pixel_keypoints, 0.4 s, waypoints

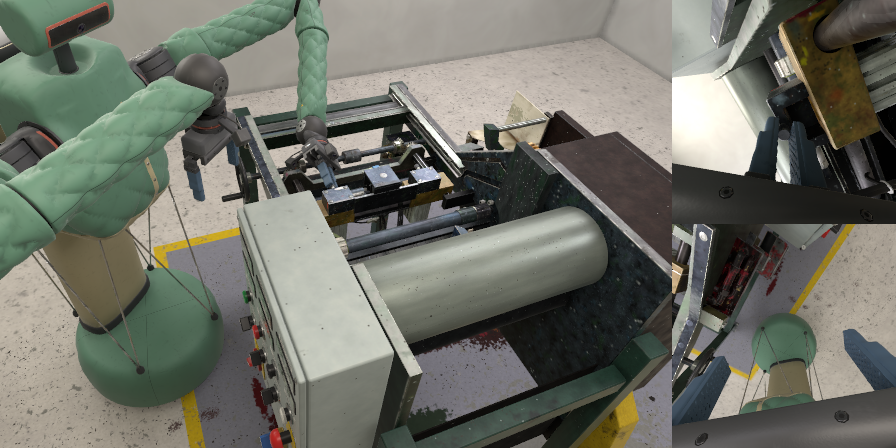R -235 -94 1006, -5 70 71, -41 64 -66, 110. L -13 -102 1307, 27 75 -60, 55 40 74, 12. Camera 1845, 4 -70 -71

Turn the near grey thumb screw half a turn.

R373350500398399500362456500 L482393500497437492490440507
